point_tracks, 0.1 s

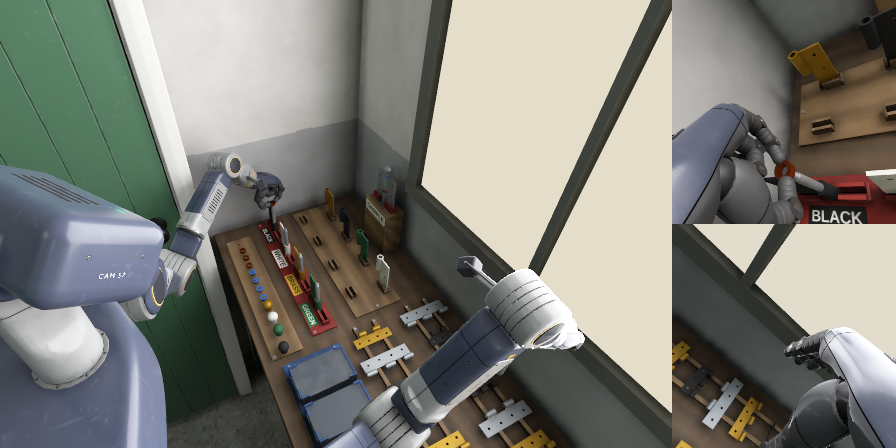R 301 201 649, 0 75 66, 83 -36 42, 96, tips 15 -12 123, 21 106 124, 4 106 125, -13 107 122, -28 104 102. L -197 -59 1244, 3 73 69, -63 55 -55, 5, tips 18 -32 106, 18 -61 108, 6 -44 65, -10 -42 57, -22 -41 52. Base. Camera 1749, 0 -75 -66
0: (548.9, 301.7, 0.570)
1: (498.8, 367.2, 0.625)
2: (545.2, 331.4, 0.673)
3: (0.015, -0.012, 0.123)
4: (0.021, 0.106, 0.124)
5: (0.004, 0.106, 0.125)
6: (-0.013, 0.107, 0.122)
7: (-0.028, 0.104, 0.102)
10: (265.0, 172.0, 1.161)
11: (268.0, 205.9, 1.237)
12: (273.9, 201.6, 1.251)
13: (0.018, -0.032, 0.106)
14: (0.018, -0.061, 0.108)
15: (0.006, -0.044, 0.065)
16: (-0.010, -0.042, 0.057)
17: (-0.022, -0.041, 0.052)
base: (0.000, 0.000, 0.000)

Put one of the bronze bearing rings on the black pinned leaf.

0: (548.9, 301.8, 0.570)
1: (498.8, 367.2, 0.624)
2: (545.2, 331.4, 0.673)
10: (265.4, 175.4, 1.170)
11: (268.9, 208.4, 1.247)
12: (273.6, 205.0, 1.258)
13: (0.018, -0.034, 0.104)
14: (0.019, -0.056, 0.106)
15: (0.006, -0.045, 0.065)
17: (-0.021, -0.041, 0.052)
